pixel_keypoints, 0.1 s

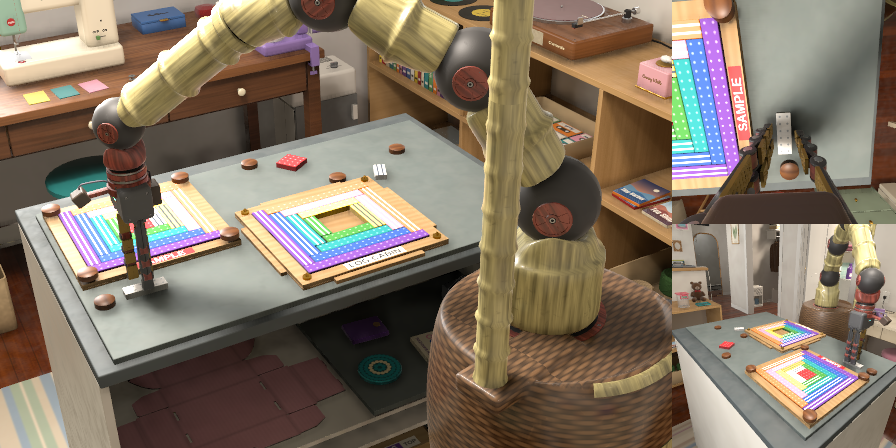R -331 82 1621, 3 87 50, 45 44 -78, 35. Base. Camera 920, -3 -87 -50

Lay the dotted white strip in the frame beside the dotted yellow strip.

R299486504304566503313588503 B500500500
